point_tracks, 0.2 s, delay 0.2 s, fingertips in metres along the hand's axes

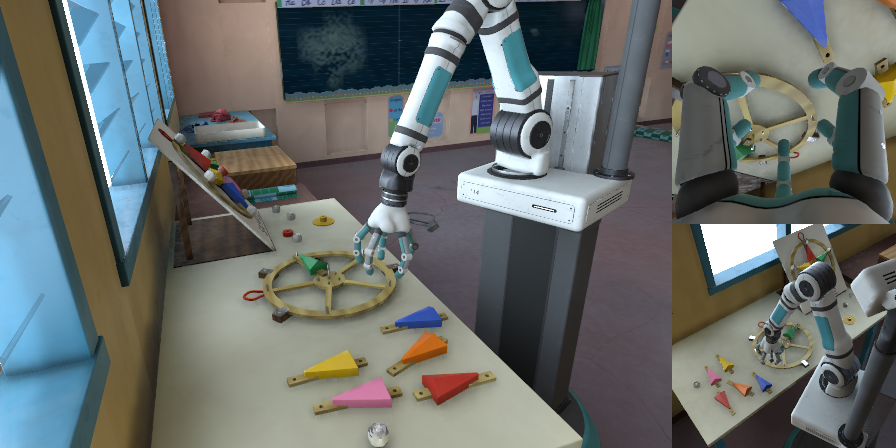R 113 94 1059, -12 94 30, -95 -3 -31, 93, tips 0 -54 147, 52 -17 147, 32 44 147, -32 44 147, -51 -16 147. Base. Camera 610, -5 -93 -37
0: (390.1, 214.7, 1.023)
1: (403.3, 262.2, 1.076)
2: (360.0, 262.2, 1.042)
3 thumb: (0.000, -0.054, 0.147)
4 index: (0.052, -0.017, 0.147)
5 middle: (0.032, 0.044, 0.147)
6 ring: (-0.032, 0.044, 0.147)
7 little: (-0.051, -0.016, 0.147)
base: (0.000, 0.000, 0.000)

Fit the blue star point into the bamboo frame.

0: (418.6, 232.8, 0.969)
1: (438.6, 278.5, 1.023)
2: (393.1, 285.4, 0.994)
4 index: (0.053, -0.017, 0.147)
7 little: (-0.052, -0.017, 0.147)
